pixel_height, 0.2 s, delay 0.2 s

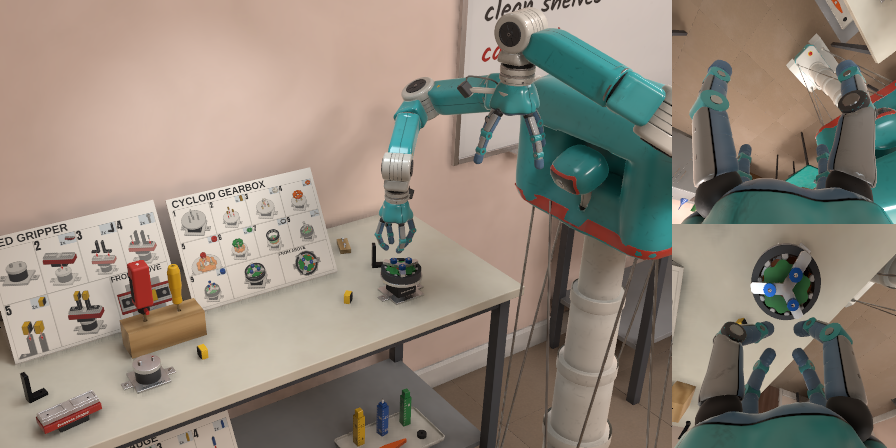R 138 984 1814, 0 100 0, 32 0 -95, 34, tips 0 -24 123, 23 0 123, 0 23 123, -23 0 123. L 306 544 1353, 0 100 0, -51 0 86, 126, tips 0 73 123, 73 0 123, 0 -73 123, -73 0 123. Base. Camera 1151, -1 45 89, 100 1 0

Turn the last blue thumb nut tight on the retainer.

R385234204500478500501t500500500i501500500m500501500r500500500 L509149607 B500500500
